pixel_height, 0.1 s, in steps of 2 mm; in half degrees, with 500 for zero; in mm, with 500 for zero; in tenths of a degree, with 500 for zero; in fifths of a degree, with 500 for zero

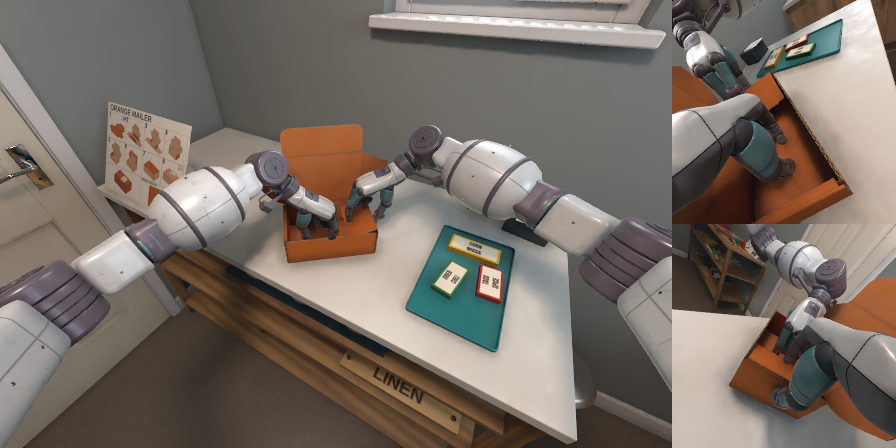R 75 510 602, -22 97 -4, -96 -23 -14, 33, tips 21 22 153, 21 95 155, 8 55 92. L -48 562 570, 0 100 1, -99 0 -10, 16, tips 22 -32 153, 23 -83 154, 9 -54 91. Base. Head -2 42. Camera 1465, 0 67 75, 100 0 0

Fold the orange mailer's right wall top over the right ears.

R362217476500500500482t500505499i500494499m500500497 L318239448500500500505t500503501i499497501m500500500 B500500500
